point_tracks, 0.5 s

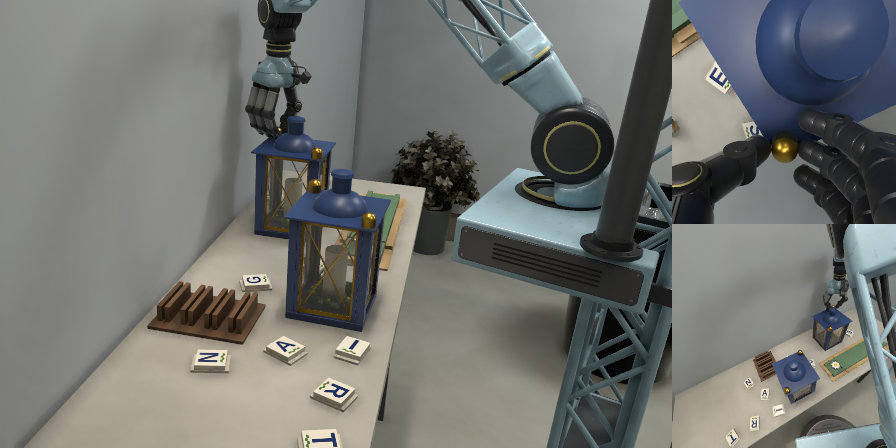R -148 -242 1652, -6 92 38, -68 24 -69, 25, tips 0 -25 176, 30 22 178, 0 23 178, -30 21 178. Camera 651, 7 -92 -38
0: (276.8, 77.5, 1.606)
1: (282.1, 124.7, 1.667)
2: (268.7, 127.3, 1.636)
3: (0.000, -0.025, 0.176)
4: (0.030, 0.022, 0.178)
5: (0.000, 0.023, 0.178)
6: (-0.030, 0.021, 0.178)

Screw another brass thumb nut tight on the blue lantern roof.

0: (277.3, 77.8, 1.606)
1: (280.2, 125.8, 1.660)
2: (271.2, 126.7, 1.645)
3: (0.000, -0.011, 0.172)
4: (0.030, 0.015, 0.176)
5: (0.000, 0.016, 0.176)
6: (-0.030, 0.014, 0.176)
